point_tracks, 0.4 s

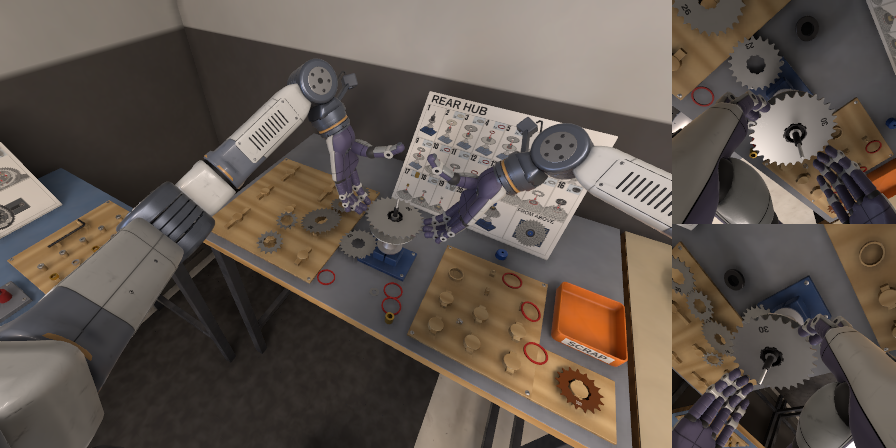R 164 -55 589, -96 -5 27, 16 67 72, 96, tips 16 -36 106, 21 129 107, 3 131 108, -13 131 104, -31 125 84. L 98 -81 603, 82 56 -9, 27 -52 -81, 96, tips 15 37 107, 22 -130 107, 3 -131 108, -13 -130 105, -31 -125 83. Base. Head 13 45. Camera 596, 0 -70 -71
0: (490.5, 195.8, 0.557)
1: (422.5, 169.6, 0.547)
2: (420.2, 214.9, 0.631)
3: (0.016, -0.036, 0.106)
4: (0.021, 0.129, 0.107)
5: (0.003, 0.131, 0.108)
6: (-0.013, 0.131, 0.104)
7: (-0.031, 0.125, 0.084)
10: (334.7, 148.1, 0.614)
11: (398.2, 161.1, 0.556)
12: (374.2, 199.0, 0.650)
13: (0.015, 0.037, 0.107)
14: (0.022, -0.130, 0.107)
15: (0.003, -0.131, 0.108)
16: (-0.013, -0.130, 0.105)
17: (-0.031, -0.125, 0.083)
base: (0.000, 0.000, 0.000)
head: (0.229, 0.792)

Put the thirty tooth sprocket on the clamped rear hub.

0: (484.4, 191.4, 0.554)
1: (414.0, 168.0, 0.549)
2: (416.0, 213.9, 0.631)
3: (0.015, -0.036, 0.107)
4: (0.021, 0.127, 0.108)
5: (0.004, 0.122, 0.112)
6: (-0.012, 0.131, 0.105)
10: (331.5, 156.0, 0.629)
11: (392.7, 162.8, 0.561)
12: (375.2, 202.7, 0.654)
13: (0.016, 0.037, 0.106)
14: (0.020, -0.129, 0.107)
15: (0.005, -0.122, 0.112)
16: (-0.012, -0.130, 0.105)
